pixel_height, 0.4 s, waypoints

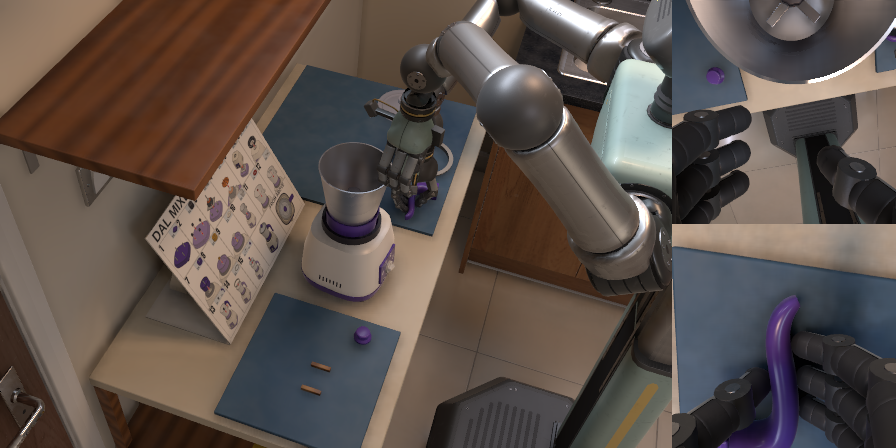R 238 1260 1235, 0 100 1, -99 0 12, 14, tips 0 -17 145, 23 14 147, 0 15 147, -23 15 147. L 173 940 985, 0 100 0, 58 0 82, 41, tips 0 30 145, 23 -29 147, 0 -29 147, -23 -29 146. Base. Camera 1291, 3 74 67, 100 -5 0

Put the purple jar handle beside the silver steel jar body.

R411198034500500500486t500521491i500489495m500488496r500490496 L406172352500500500501t500500500i500500500m500500500r500500500 B500500500
